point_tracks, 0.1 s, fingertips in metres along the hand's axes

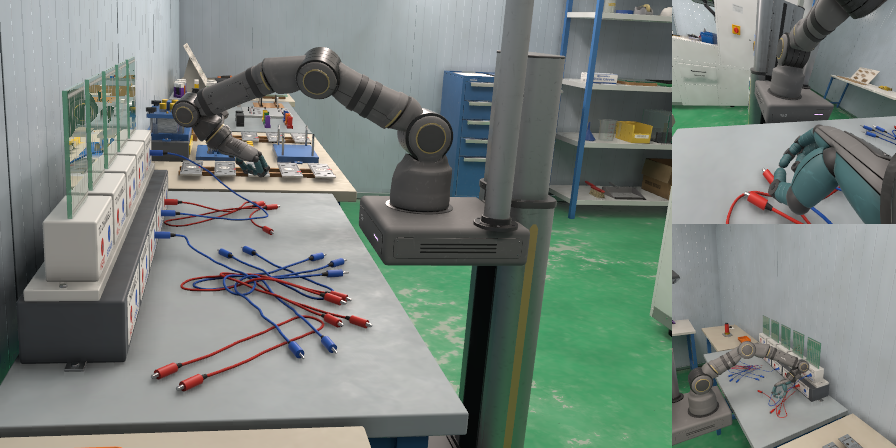R -182 -110 1761, 26 70 66, 84 18 -52, 0, tips 15 31 90, 16 47 92, 5 36 63. Base. Camera 439, 5 -96 -26
0: (239.0, 135.1, 1.681)
1: (253.3, 174.8, 1.766)
2: (260.0, 176.1, 1.755)
3 thumb: (0.015, 0.031, 0.090)
4 index: (0.016, 0.047, 0.092)
5 middle: (0.005, 0.036, 0.063)
base: (0.000, 0.000, 0.000)

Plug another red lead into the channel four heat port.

0: (239.8, 148.7, 1.700)
1: (253.6, 187.3, 1.785)
2: (260.4, 188.7, 1.775)
3 thumb: (0.015, 0.031, 0.091)
